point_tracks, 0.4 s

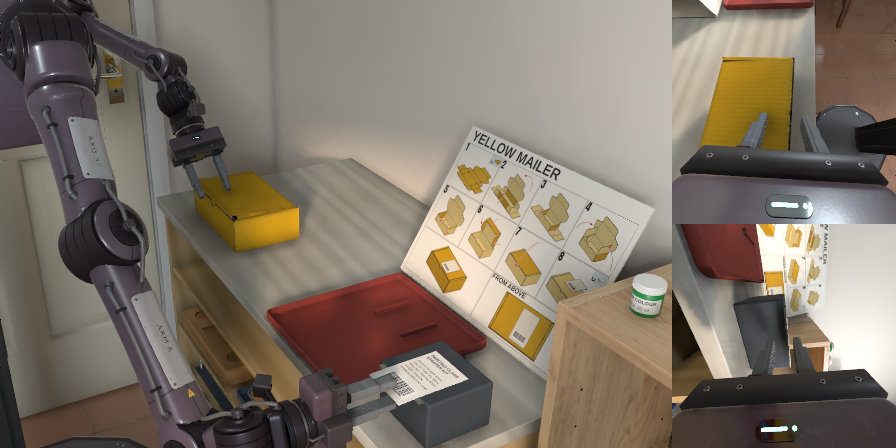R 67 230 1086, 87 -21 44, 1 -90 -44, 26. L -253 -74 1658, 39 91 -13, -87 32 -38, 48. Base. Camera 748, 0 -90 -44
0: (305.8, 420.6, 1.033)
1: (384.2, 405.9, 1.096)
2: (385.3, 378.9, 1.076)
10: (191.2, 135.3, 1.674)
11: (197.3, 192.3, 1.645)
12: (227.6, 182.5, 1.671)
base: (0.000, 0.000, 0.000)

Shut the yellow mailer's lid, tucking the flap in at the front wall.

0: (304.7, 420.0, 1.032)
1: (383.2, 404.6, 1.094)
2: (384.2, 379.2, 1.076)
10: (190.8, 141.4, 1.679)
11: (194.1, 198.2, 1.647)
12: (224.6, 190.2, 1.675)
